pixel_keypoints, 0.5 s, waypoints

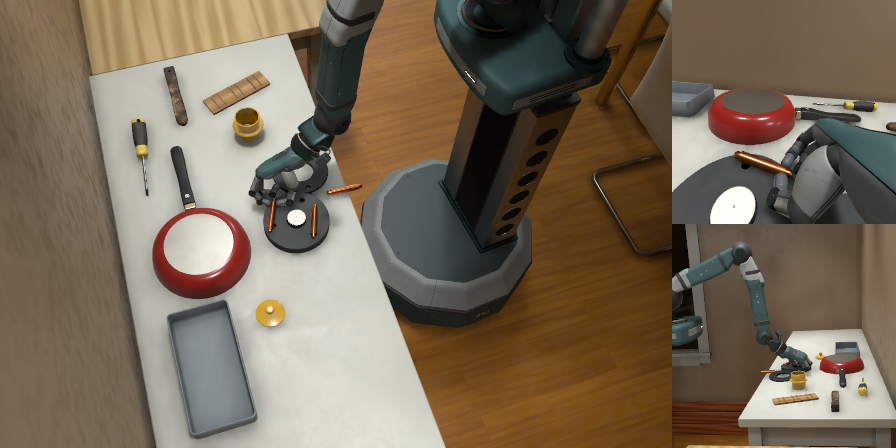R -134 -35 1492, -6 90 44, -100 -9 3, 2, tips 18 34 106, 18 58 108, 6 43 74. Base. Camera 1293, 2 -50 -87

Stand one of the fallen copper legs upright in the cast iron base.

R437386485440466486433465486t501508496i501492496m501500494 B500500500
